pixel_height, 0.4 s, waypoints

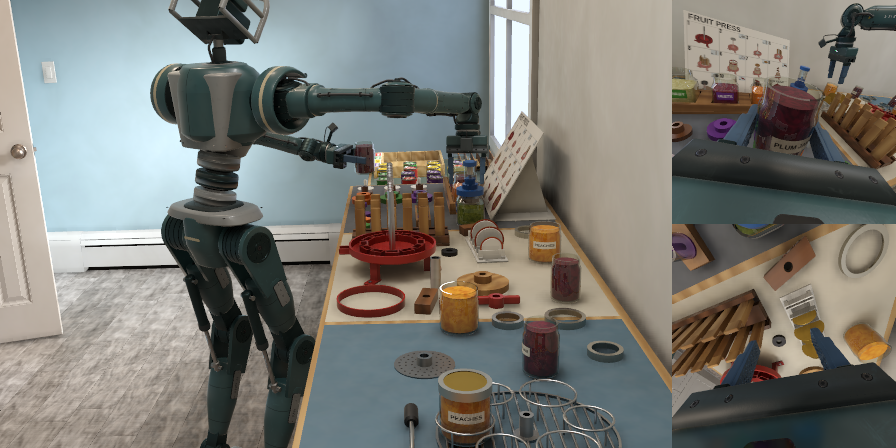R 334 528 2173, -6 97 -22, 98 1 -19, 72. L 72 530 2545, 90 9 -42, -42 0 -91, 65. Base. Camera 699, -1 28 96, 100 5 0

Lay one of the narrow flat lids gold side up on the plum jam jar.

R481215080497478499500 L366157170500500500490 B500500500
